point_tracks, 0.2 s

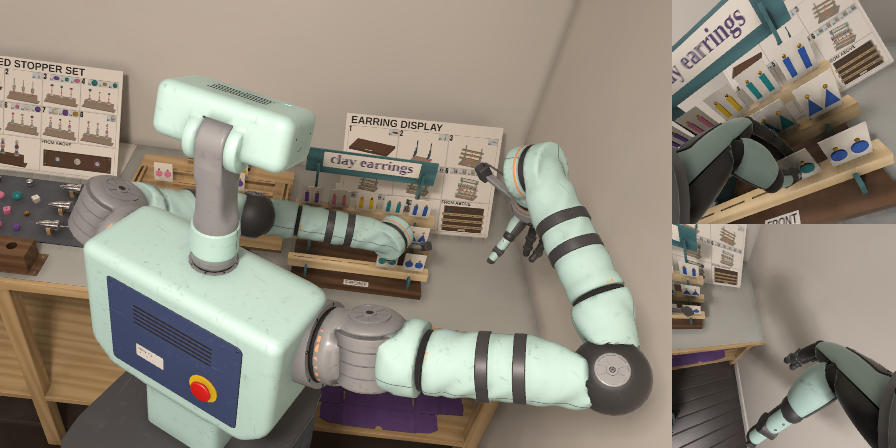R 290 52 1014, -34 79 51, 79 -6 61, 81, tips 13 -10 103, 18 89 104, 3 90 105. L 122 73 1457, 8 66 74, 19 72 -67, 14, tips 12 -26 104, 17 -53 105, 4 -53 105. Base. Camera 1089, 11 -75 -65
0: (548.1, 195.6, 0.953)
1: (491.4, 257.5, 0.984)
2: (529.0, 252.2, 1.045)
3: (0.013, -0.010, 0.103)
4: (0.018, 0.089, 0.104)
5: (0.003, 0.090, 0.105)
10: (385.0, 219.8, 1.368)
11: (388.1, 259.1, 1.446)
12: (384.5, 248.3, 1.469)
13: (0.012, -0.026, 0.104)
14: (0.017, -0.053, 0.105)
15: (0.004, -0.053, 0.105)
base: (0.000, 0.000, 0.000)

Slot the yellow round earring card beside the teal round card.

0: (548.1, 195.6, 0.953)
1: (491.4, 257.6, 0.984)
2: (529.1, 252.2, 1.045)
10: (385.4, 218.9, 1.366)
11: (388.3, 258.4, 1.443)
12: (384.9, 247.4, 1.467)
